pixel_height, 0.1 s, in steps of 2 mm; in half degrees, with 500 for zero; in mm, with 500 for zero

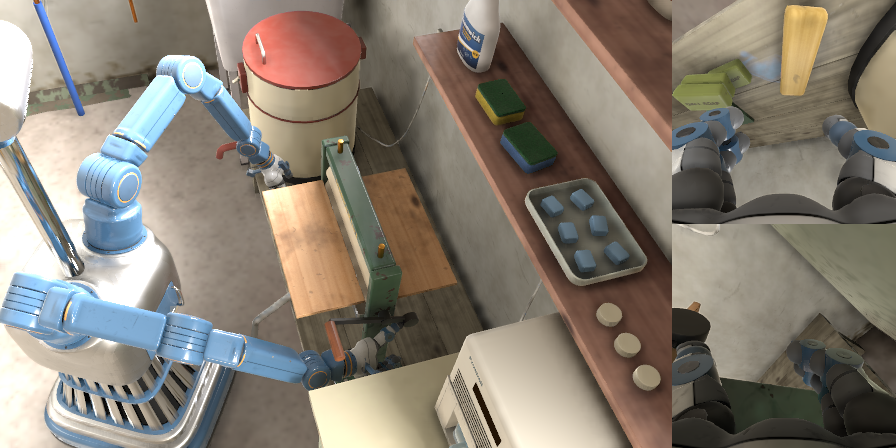R 178 1441 672, 90 28 32, -6 82 -57, 74, tips 0 -80 110, 6 12 112, -16 21 117. L -116 1582 1318, 47 88 -2, 5 0 100, 73, tips 0 49 116, 15 -47 118, -16 -47 117. Camera 2163, 2 80 59, 100 -3 0

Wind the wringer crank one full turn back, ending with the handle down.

R397351362498502503486t500508505i501500500m500500500 L285184290500500500501t500501500i500499500m500500500
